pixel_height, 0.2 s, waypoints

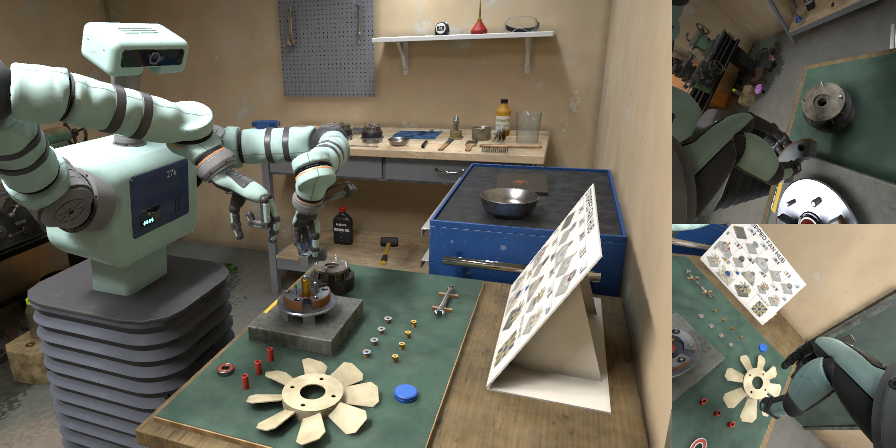R -145 308 862, 0 100 0, 93 0 -37, 31, tips 12 9 104, 13 69 105, 5 37 62. L -71 443 1107, 13 97 -19, 53 -23 -81, 16, tips 13 -25 104, 19 -54 105, 4 -53 105. Base. Camera 583, -1 32 95, 100 4 0

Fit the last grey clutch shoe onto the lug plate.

R255234275500500500499t500500500i500499500 L308255143500518500486t503477491i499513495m500512494 B500500500
